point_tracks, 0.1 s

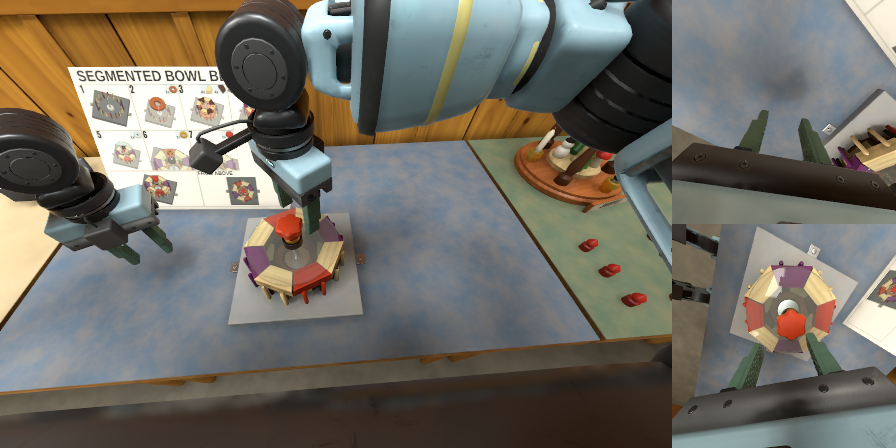R -58 -19 371, 0 60 80, -66 -60 45, 60. L -329 48 424, 0 60 80, 90 -35 26, 43. Base. Head -4 53. Camera 457, 0 -61 -80
0: (284.6, 143.1, 0.275)
1: (313.2, 226.1, 0.353)
2: (282.8, 196.2, 0.389)
10: (94.1, 205.0, 0.328)
11: (168.0, 243.3, 0.432)
12: (128.6, 256.9, 0.416)
base: (0.000, 0.000, 0.000)
head: (-0.070, 0.920)

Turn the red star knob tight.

0: (330.5, 136.9, 0.260)
1: (349.9, 225.6, 0.337)
2: (314.7, 194.7, 0.374)
10: (94.4, 205.0, 0.328)
11: (168.2, 243.3, 0.432)
12: (128.8, 256.9, 0.416)
head: (-0.067, 0.919)
